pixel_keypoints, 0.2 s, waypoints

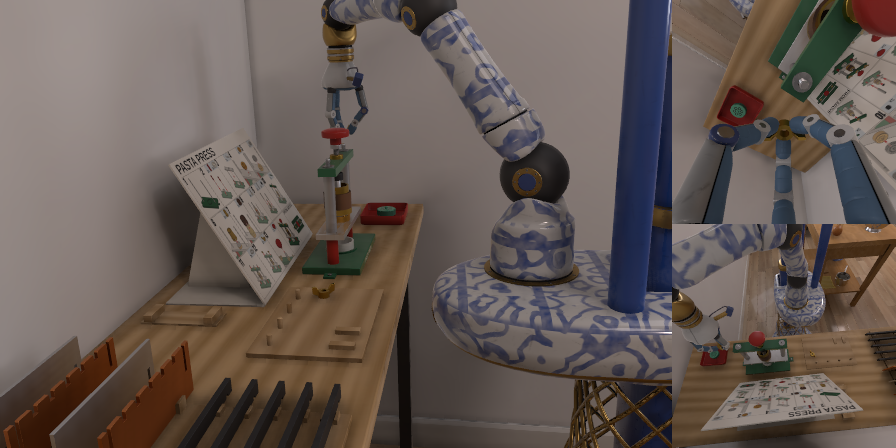R 18 -216 1472, 5 95 30, -99 1 14, 15, tips 0 -15 146, 13 8 146, -14 7 146. Base. Camera 1273, -5 -96 -29

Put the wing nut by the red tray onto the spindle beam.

R503272472510355473501356472t500511495i483494491m516491491 B500500500
